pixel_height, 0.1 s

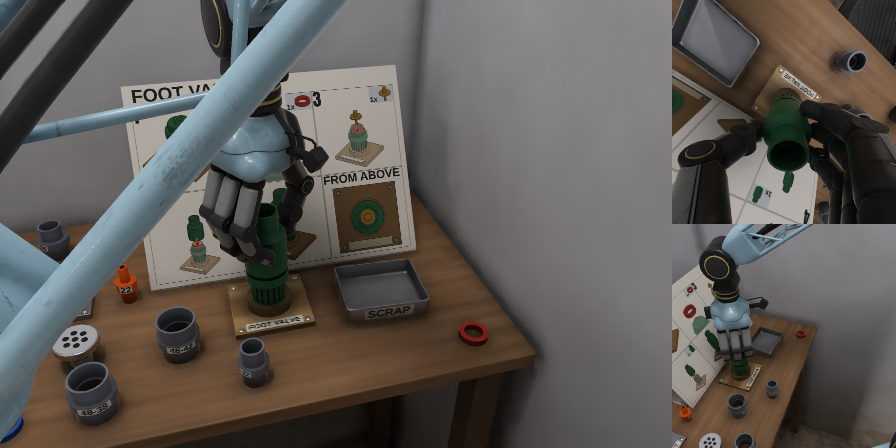R -90 420 616, 0 100 0, -67 0 -74, 52, tips 0 -35 176, 30 27 177, 0 41 178, -30 26 177. Camera 548, 0 55 84, 100 0 0

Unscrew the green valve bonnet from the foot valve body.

R264231129500453500485t500513497i500498500m500487498r500498500
